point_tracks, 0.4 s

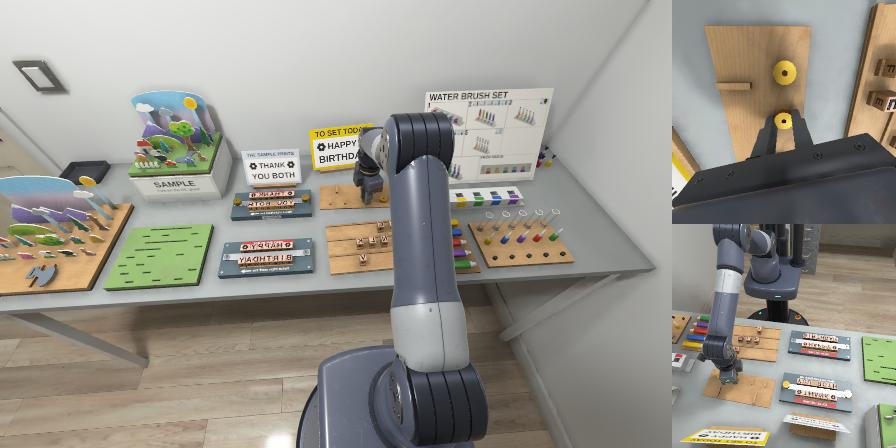R 99 -86 916, 0 62 78, 34 74 -58, 23. Base. Camera 685, 0 -62 -78
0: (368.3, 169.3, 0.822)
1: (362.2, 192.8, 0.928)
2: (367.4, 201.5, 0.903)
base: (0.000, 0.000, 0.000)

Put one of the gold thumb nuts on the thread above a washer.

0: (362.3, 161.4, 0.783)
1: (357.8, 189.3, 0.882)
2: (360.8, 193.3, 0.871)
